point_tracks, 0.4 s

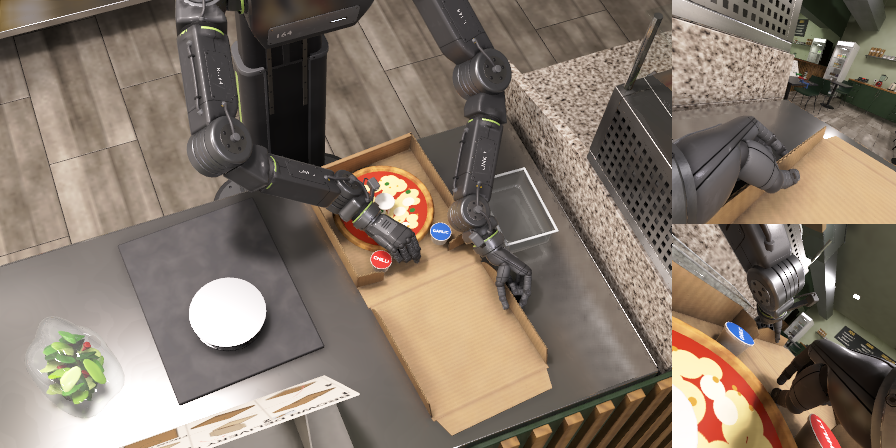R 154 69 1981, 40 72 57, 70 16 -69, 0, tips 13 31 103, 13 51 106, 5 37 62, -8 33 56, -18 32 50. L 353 160 1921, -4 100 6, -100 -5 1, 7, tips 13 -25 105, 13 -52 106, 5 -37 62, -8 -34 55, -18 -33 50. Base. Camera 1736, 2 -53 -85
0: (388.7, 214.4, 1.912)
1: (406.4, 255.8, 1.988)
2: (413.8, 257.6, 1.974)
3: (0.013, 0.031, 0.103)
4: (0.013, 0.051, 0.106)
5: (0.005, 0.037, 0.062)
6: (-0.008, 0.033, 0.056)
7: (-0.018, 0.032, 0.050)
10: (515.9, 243.1, 1.914)
11: (505.8, 302.9, 1.921)
12: (519.3, 303.5, 1.920)
13: (0.013, -0.025, 0.105)
14: (0.013, -0.052, 0.106)
15: (0.005, -0.037, 0.062)
16: (-0.008, -0.034, 0.055)
17: (-0.018, -0.033, 0.050)
base: (0.000, 0.000, 0.000)

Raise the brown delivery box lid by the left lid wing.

0: (388.8, 216.1, 1.917)
1: (401.4, 256.0, 2.002)
2: (418.4, 260.3, 1.971)
3: (0.012, 0.004, 0.106)
7: (-0.018, 0.033, 0.050)
10: (516.3, 243.5, 1.914)
11: (507.8, 303.4, 1.921)
12: (517.9, 303.8, 1.921)
13: (0.013, -0.032, 0.105)
14: (0.013, -0.048, 0.106)
15: (0.005, -0.037, 0.063)
16: (-0.008, -0.034, 0.056)
